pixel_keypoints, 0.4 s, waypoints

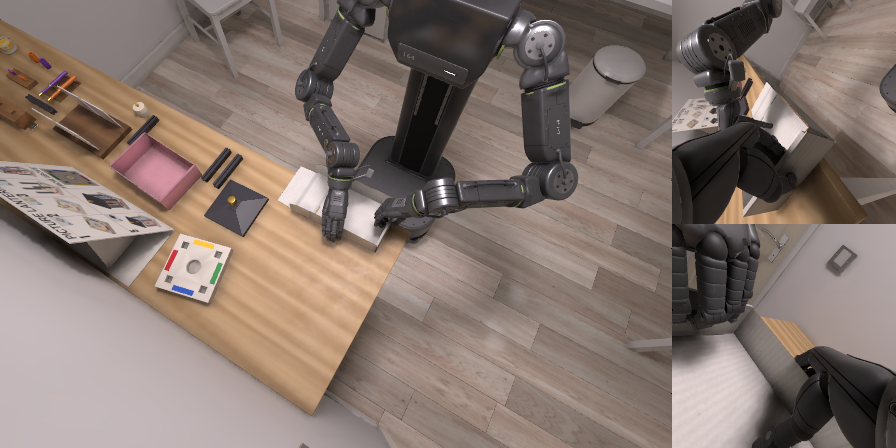R 11 3 983, -2 58 81, -16 80 -58, 81, tips 13 -11 102, 17 79 106, 3 90 106, -11 90 102, -24 87 86. L 150 -4 962, -7 62 78, 87 42 -25, 9, tips 13 -31 102, 17 -52 104, 3 -54 103, -10 -55 103, -23 -68 93. Base. Camera 1734, -2 -38 -93

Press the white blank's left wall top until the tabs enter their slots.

R504461506505484501500520509t502504501i500499500m500500500r500500500l500501499 L577471441563503466551492458t500507501i500496501m500497501r500497500l500505499 B500500500
